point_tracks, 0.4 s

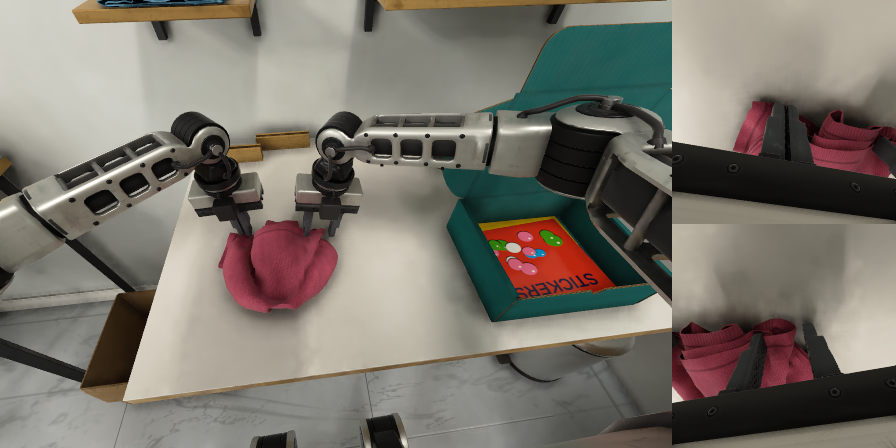R -33 10 573, -20 65 73, 97 3 23, 40. L -181 10 570, 5 63 77, 99 -13 4, 2. Base. Head -8 50. Camera 1248, 0 -64 -77
0: (329.3, 182.9, 0.485)
1: (303.5, 227.8, 0.566)
2: (333.0, 228.7, 0.580)
10: (222.2, 183.5, 0.477)
11: (249.3, 227.3, 0.571)
12: (238.2, 228.8, 0.570)
base: (0.000, 0.000, 0.000)
head: (-0.139, 0.874)

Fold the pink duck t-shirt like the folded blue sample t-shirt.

0: (329.3, 183.8, 0.487)
1: (303.6, 228.4, 0.568)
2: (333.0, 229.3, 0.581)
10: (222.3, 183.8, 0.478)
11: (248.9, 227.7, 0.571)
12: (238.8, 229.0, 0.570)
